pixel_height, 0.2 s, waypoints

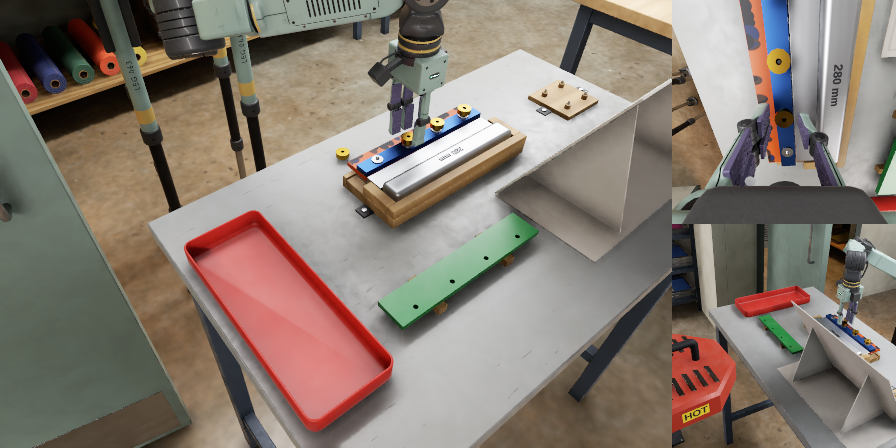R 119 523 719, 0 100 0, 53 0 -85, 36. Base. Camera 603, -1 73 69, 100 1 0

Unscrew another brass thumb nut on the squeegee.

R408131072500534500500 B500500500
